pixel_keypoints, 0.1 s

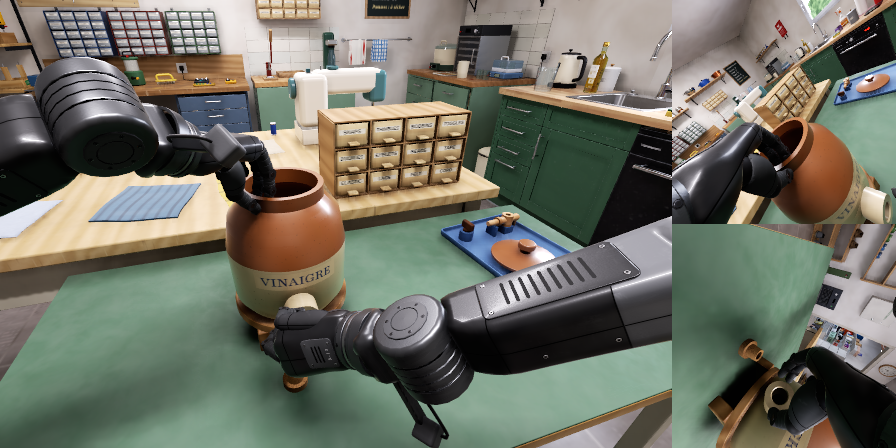R -42 149 476, -15 -7 99, -92 37 -11, 44, tips 15 17 125, 24 76 126, 6 77 126, -10 40 66, -21 39 59. L -109 -31 467, 15 65 74, -38 73 -57, 4, tips 14 -39 123, 23 -58 125, 2 -58 125, -10 -40 62, -21 -39 56. Base. Camera 469, -1 -87 -50

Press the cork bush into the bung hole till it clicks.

R481729470493647479449678475t500500500i500500500m501501500r500500500l500500500 L387356499418472503424458497t507462477i497521491m503521488r500500497l501499499 B500500500
